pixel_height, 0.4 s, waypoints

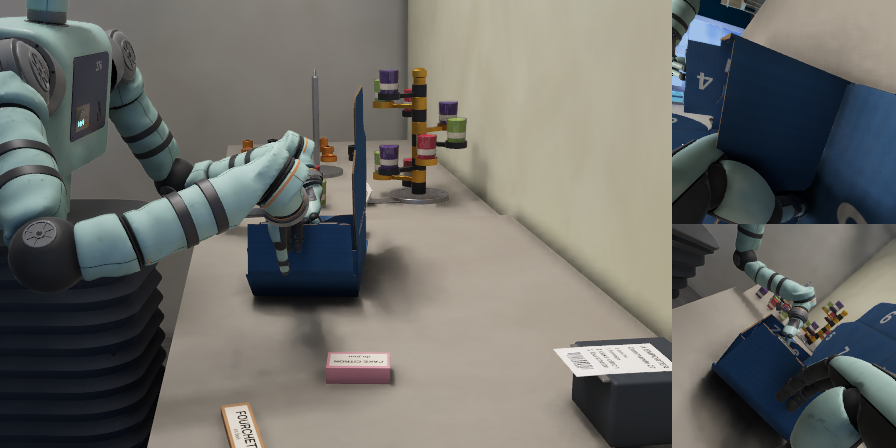R -76 360 1238, 3 96 28, 12 -28 95, 47, tips 13 10 105, 18 69 105, 3 70 105. L -19 447 1603, 51 86 -5, 10 0 99, 0, tips 14 -33 104, 17 -42 105, 5 -43 104. Base. Camera 464, 0 25 97, 100 2 0

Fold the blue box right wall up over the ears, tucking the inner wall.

R289256102500500500499t500500500i500501500m500500500 L330249007500500498501t504466480i499522488m500508496 B500500500
